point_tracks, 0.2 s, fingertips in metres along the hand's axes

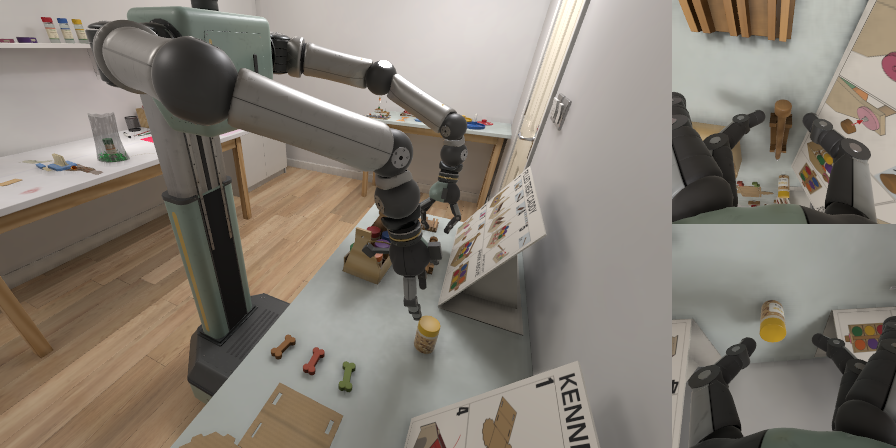R 172 150 619, 29 85 45, 36 -53 77, 66, tips 0 -43 145, 23 103 129, 0 41 147, -23 103 129. L 328 8 974, -11 95 30, 92 21 -32, 44, tips 0 32 145, 23 -102 129, 0 -30 146, -23 -102 129. Base. Camera 566, 2 -86 -51
0: (407.9, 248.5, 0.566)
1: (415.1, 311.2, 0.586)
2: (421.4, 281.5, 0.652)
3 thumb: (0.000, -0.043, 0.145)
4 index: (0.023, 0.103, 0.129)
5 middle: (0.000, 0.041, 0.147)
6 ring: (-0.023, 0.103, 0.129)
10: (444.3, 189.2, 0.938)
11: (446.3, 227.6, 0.964)
12: (426.1, 223.4, 0.984)
13 thumb: (0.000, 0.032, 0.145)
14 index: (0.023, -0.102, 0.129)
15 middle: (0.000, -0.030, 0.146)
16 ring: (-0.023, -0.102, 0.129)
base: (0.000, 0.000, 0.000)

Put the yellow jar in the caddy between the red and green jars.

0: (411.0, 257.7, 0.561)
1: (422.2, 322.1, 0.573)
2: (423.9, 291.6, 0.645)
3 thumb: (0.000, -0.042, 0.145)
6 ring: (-0.023, 0.102, 0.129)
10: (444.3, 189.1, 0.938)
11: (446.3, 227.5, 0.964)
12: (426.0, 223.3, 0.984)
13 thumb: (0.000, 0.031, 0.145)
14 index: (0.023, -0.102, 0.130)
15 middle: (0.000, -0.030, 0.147)
16 ring: (-0.023, -0.102, 0.130)
